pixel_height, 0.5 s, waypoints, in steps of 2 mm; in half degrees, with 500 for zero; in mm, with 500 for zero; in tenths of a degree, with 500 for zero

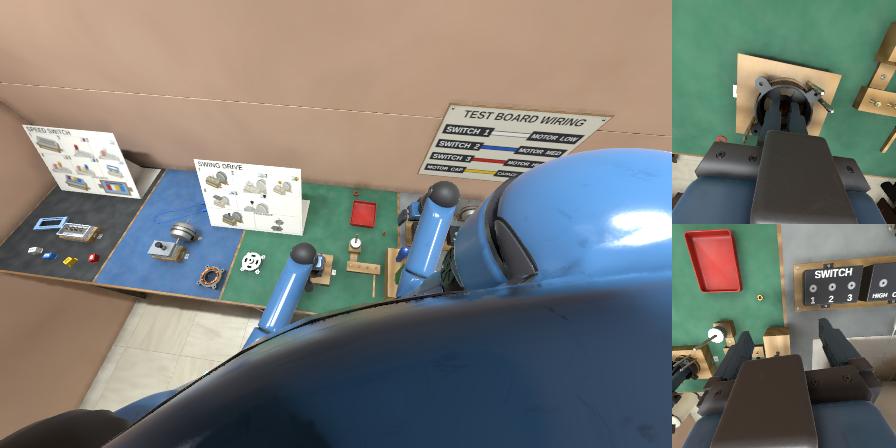R 279 692 395, 0 98 21, 100 0 -2, 94. L -89 838 281, 2 98 19, 99 0 -12, 14. Base. Camera 1740, 0 87 49, 100 0 0

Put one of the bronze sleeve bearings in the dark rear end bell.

R414220524 L312265450500500500513 B500500500
